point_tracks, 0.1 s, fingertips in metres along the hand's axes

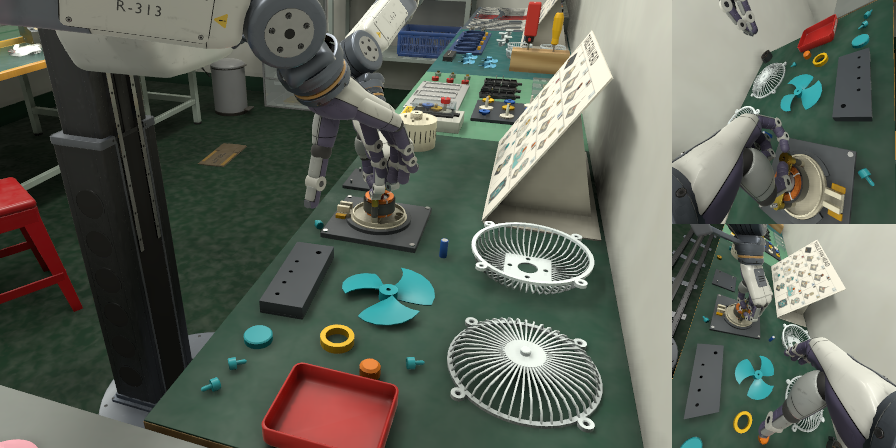R 18 -47 642, 0 88 47, 74 -31 59, 96, tips 15 -12 123, 21 106 124, 4 106 125, -13 107 122, -28 104 102. L 65 -47 898, 3 87 49, -42 -44 79, 2, tips 12 -33 107, 25 -57 108, 7 -44 74, -10 -41 65, -21 -39 59. Base. Camera 459, 0 -88 -48
0: (351.8, 78.8, 0.586)
1: (311.9, 196.6, 0.608)
2: (384.7, 169.5, 0.676)
3 thumb: (0.015, -0.012, 0.123)
4 index: (0.021, 0.106, 0.124)
5 middle: (0.004, 0.106, 0.125)
6 ring: (-0.013, 0.107, 0.122)
7 little: (-0.028, 0.104, 0.102)
10: (375.3, 123.2, 0.838)
11: (371.5, 191.2, 0.906)
12: (378.1, 196.6, 0.889)
13 thumb: (0.012, -0.033, 0.107)
14 index: (0.025, -0.057, 0.108)
15 middle: (0.007, -0.044, 0.074)
16 ring: (-0.010, -0.041, 0.065)
17 little: (-0.021, -0.039, 0.059)
base: (0.000, 0.000, 0.000)

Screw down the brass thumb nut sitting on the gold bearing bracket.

0: (352.2, 79.2, 0.585)
1: (312.3, 197.0, 0.608)
2: (385.0, 169.9, 0.676)
10: (375.8, 123.8, 0.838)
11: (372.3, 192.0, 0.906)
12: (378.2, 196.8, 0.890)
13 thumb: (0.009, -0.037, 0.106)
14 index: (0.027, -0.055, 0.107)
15 middle: (0.007, -0.044, 0.073)
